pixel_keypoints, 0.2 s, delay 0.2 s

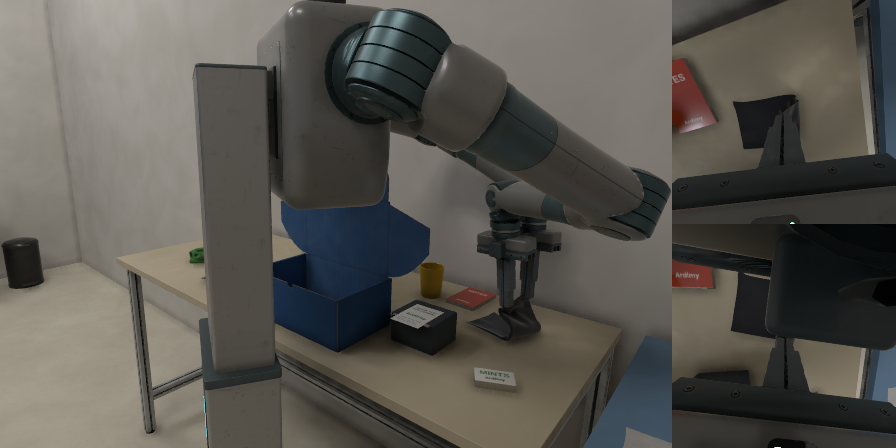R 415 187 1083, 10 97 22, 60 12 -79, 2. L 488 175 1136, -1 99 14, 59 12 -80, 2. Base. Camera 528, 0 -97 -23

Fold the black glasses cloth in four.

R649547548647613541657617536 L674537543677604537672603532 B500500500
